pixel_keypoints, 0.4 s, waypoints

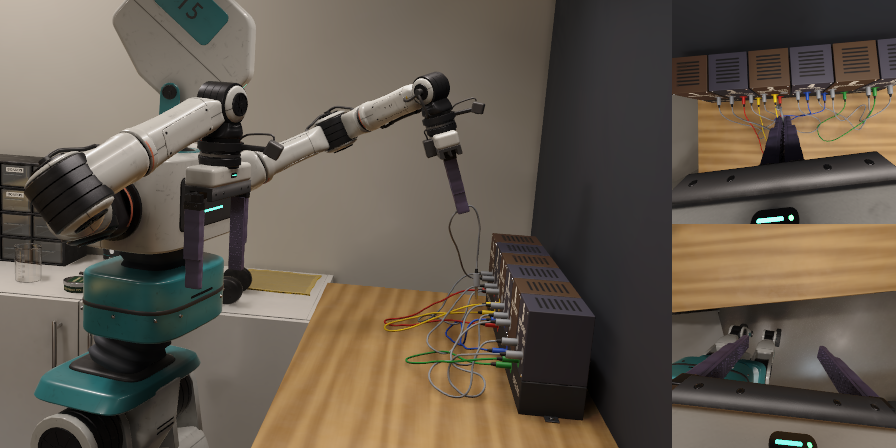R -186 73 1260, -6 98 18, -34 15 -93, 128. L 268 -36 1725, 28 95 17, -2 18 -98, 3. Base. Camera 552, 6 -98 -18

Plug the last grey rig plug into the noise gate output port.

L610393500625474502624472498 B500500500
